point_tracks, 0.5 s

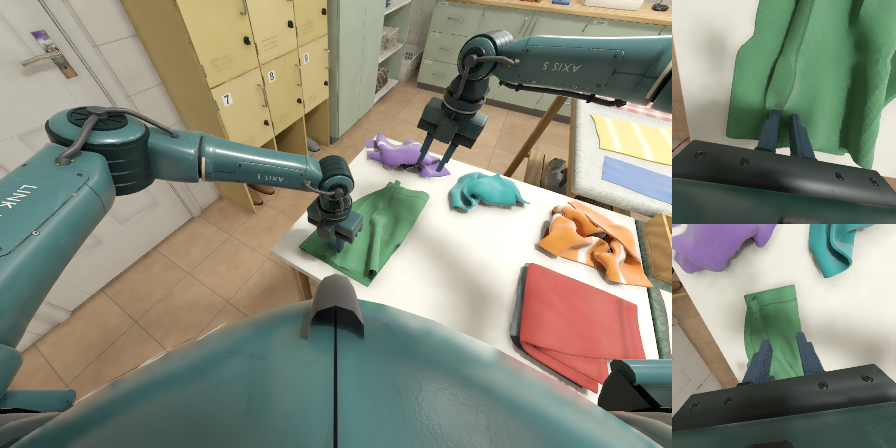R 214 -141 552, -9 58 81, 85 47 -25, 35. L -2 49 591, 1 62 78, 85 41 -33, 16. Base. Head 0 52. Camera 1332, 0 -62 -78
0: (456.4, 109.5, 0.455)
1: (419.1, 155.6, 0.558)
2: (442.0, 165.5, 0.545)
10: (333.6, 210.6, 0.497)
11: (340.5, 246.8, 0.585)
12: (327.9, 240.3, 0.597)
base: (0.000, 0.000, 0.000)
head: (-0.001, 0.901)

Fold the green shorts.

0: (456.4, 109.5, 0.455)
1: (419.1, 155.6, 0.559)
2: (442.0, 165.5, 0.545)
10: (335.0, 211.7, 0.497)
11: (340.2, 247.0, 0.587)
12: (330.4, 241.9, 0.596)
